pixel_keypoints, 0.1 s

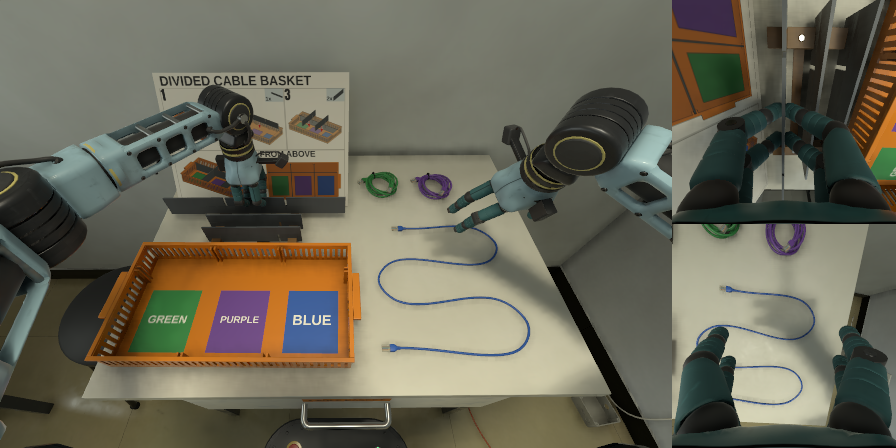R 277 -23 516, 4 33 94, 98 -18 3, 112, tips 19 -66 131, 19 66 131, -19 66 131, -19 -66 131. L -185 -55 667, 0 62 79, 1 79 -62, 0, tips 19 6 130, 19 -6 131, -19 -7 131, -19 6 130. Base. Head 0 52. Camera 1319, 0 -62 -79

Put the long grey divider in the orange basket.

R697431499620489500692469499t500500500i500500500m500500500r500500500 L400376445414450452415440453t500477485i500535473m500534473r500467473 B500500500 E500500
